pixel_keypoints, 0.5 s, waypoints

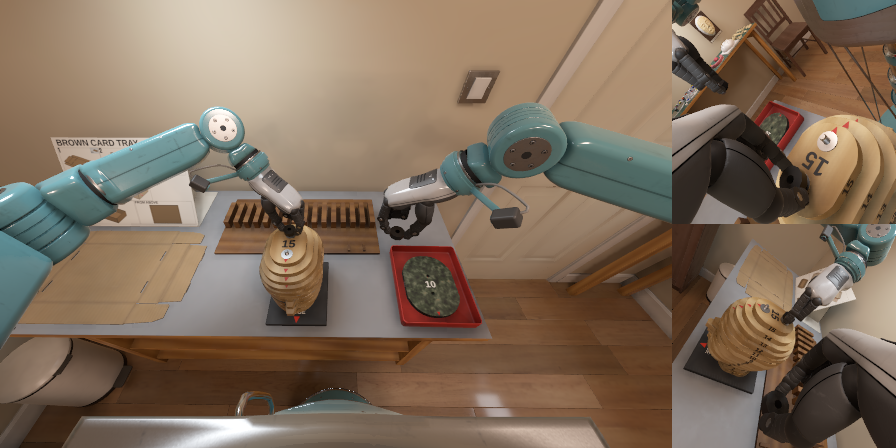R 117 14 426, 0 66 75, -94 -26 23, 11, tips 15 28 124, 15 64 125, 6 45 63. L -104 10 496, 0 67 75, -93 -27 24, 11, tips 16 -29 124, 15 -65 125, 7 -45 63. Base. Head 0 49. Camera 622, 0 -66 -75

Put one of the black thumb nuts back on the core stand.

R576433499565511503555507497t501516495i502486495m500500500 L442440492449503494457507496t501486495i502514496m500500500 B500501500
